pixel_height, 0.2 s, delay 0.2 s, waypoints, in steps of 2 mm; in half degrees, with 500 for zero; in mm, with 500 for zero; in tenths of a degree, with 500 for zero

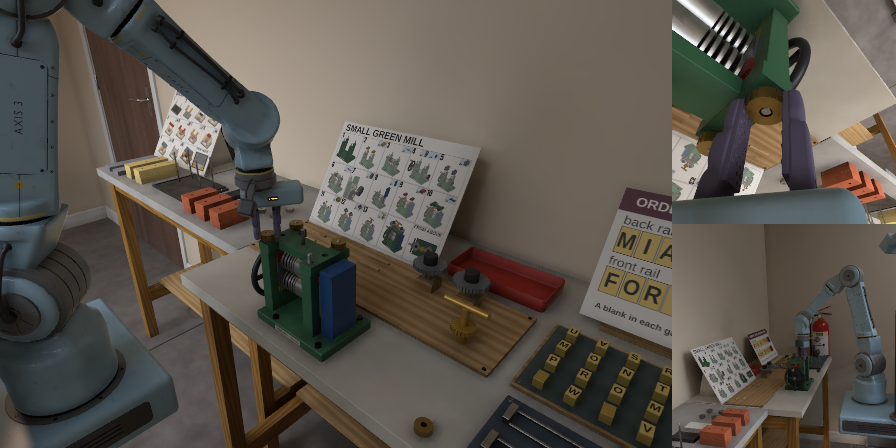R -138 337 691, 0 100 1, -97 0 -23, 23. Base. Camera 1369, 0 42 91, 100 1 0

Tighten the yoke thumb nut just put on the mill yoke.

R260230516499548501491 B500501500
